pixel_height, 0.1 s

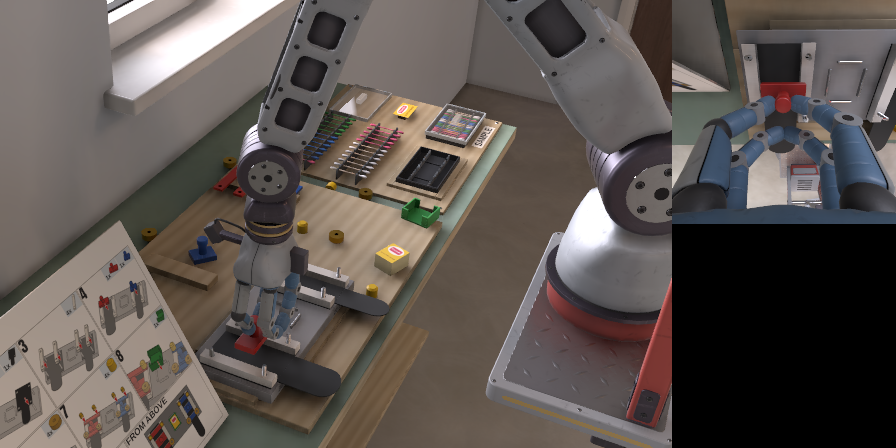R -43 802 943, 0 100 1, 39 -1 92, 12, tips 18 -15 146, 18 14 146, -18 5 143, -18 -7 143. Camera 899, 4 56 83, 100 -6 0

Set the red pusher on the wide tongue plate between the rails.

R265325093500500500488t500511495i500484493m500493497r500508497
